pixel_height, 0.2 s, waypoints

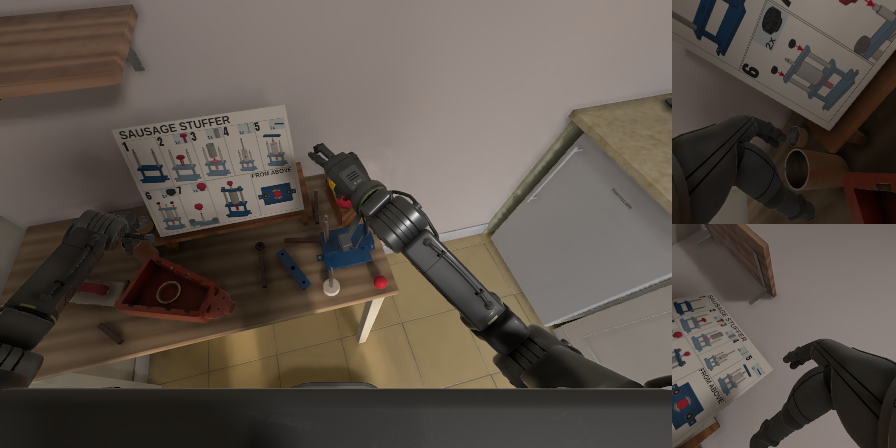R -17 440 398, -31 71 63, -49 -69 53, 81, tips 13 -11 103, 20 89 104, 5 90 105, -9 34 56, -18 33 50. L -535 665 382, -32 94 -9, 25 0 -97, 75, tips 13 4 104, 20 -83 105, 5 -84 105, -8 -33 56, -18 -33 50. Base. Head 0 57. Camera 790, 0 84 54, 100 0 0

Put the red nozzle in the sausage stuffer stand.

R326174350500500500500t500500500i500500500m500500500r500500500l500500500 L131234119499501505499t500500500i500500500m500500500r500500500l500500501
